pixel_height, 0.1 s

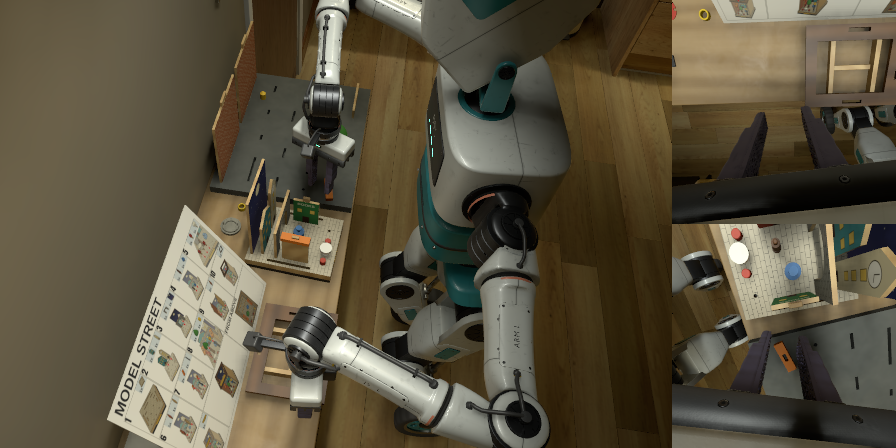R 30 1101 885, 0 100 0, -86 0 51, 34. L 10 1049 365, 0 100 0, 3 0 100, 45. Base. Camera 1207, 5 82 57, 100 -6 0

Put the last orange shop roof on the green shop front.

R322180094500482500500 L305396158 B500500500
